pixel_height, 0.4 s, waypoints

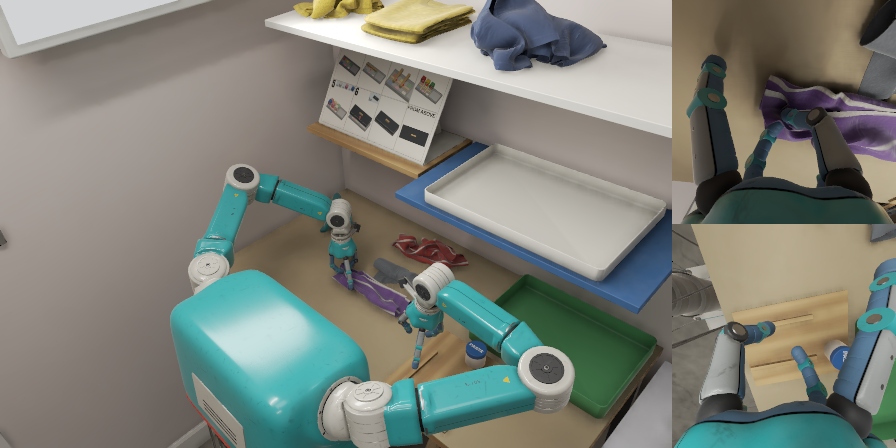R 116 1013 918, -11 96 25, 97 16 -20, 30, tips 0 -22 123, 96 0 108, 0 22 124, -96 0 109. L -68 1131 1294, 0 100 -1, 97 0 22, 1, tips 0 5 121, 77 0 121, 0 -9 120, -76 0 122. Base. Camera 1153, -5 59 80, 100 8 0

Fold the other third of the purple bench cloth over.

R418330140500500500499t500500500i500500500m500500500r500500500 L332265024500490501499t500488492i498500501m500518488r501500500
